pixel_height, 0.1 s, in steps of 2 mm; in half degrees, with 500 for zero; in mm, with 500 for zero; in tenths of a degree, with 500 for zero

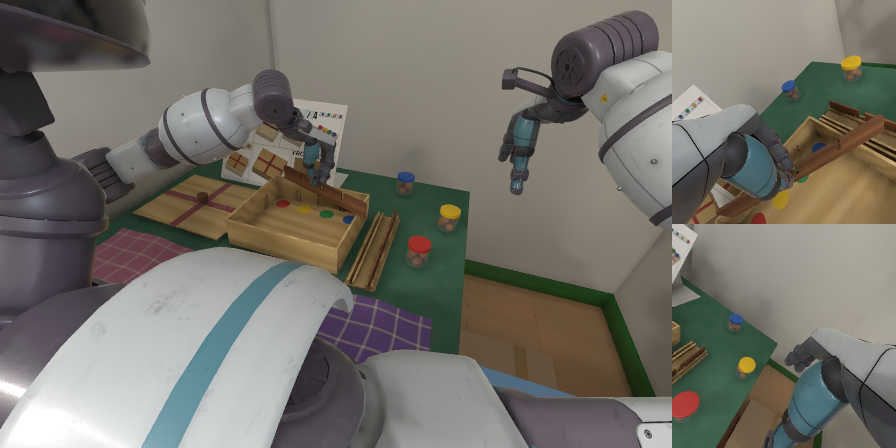R 356 295 583, -1 100 -1, 29 1 96, 119, tips 21 -14 152, 30 130 154, 6 130 155. L -43 425 763, -3 100 -5, -67 -6 -74, 0, tips 21 -49 153, 30 -68 154, 6 -69 154. Base. Camera 1376, 1 60 80, 100 -1 0

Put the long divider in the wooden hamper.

R512168540t500500500 L310176475500481501500t503474489i499516493m500509496 B500500500
